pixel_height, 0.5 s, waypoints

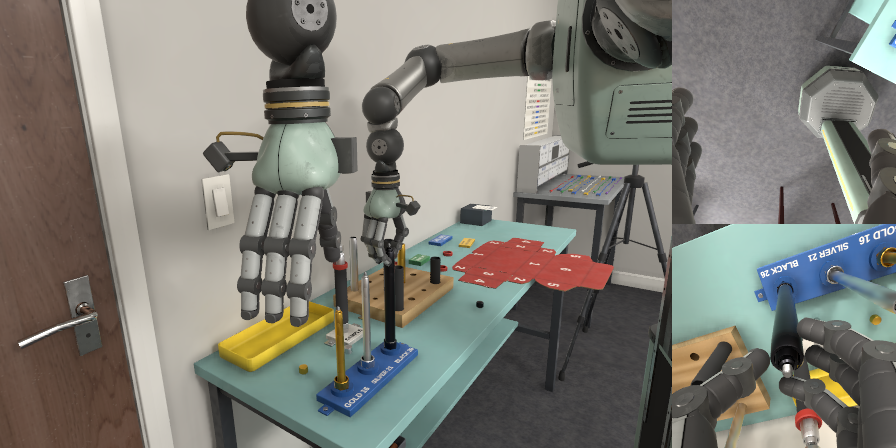R 97 312 906, 0 100 0, -79 0 -61, 27, tips 0 -20 144, 23 19 146, 0 24 147, -23 2 141. L -36 157 408, 0 100 0, 32 0 95, 126, tips 0 76 145, 23 -74 147, 0 -74 147, -23 -74 147. Base. Camera 524, -1 26 97, 100 4 0

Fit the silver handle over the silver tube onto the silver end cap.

R380218280500449499512t500491501i500507500m500503500r500524505 L306271367 B500500500
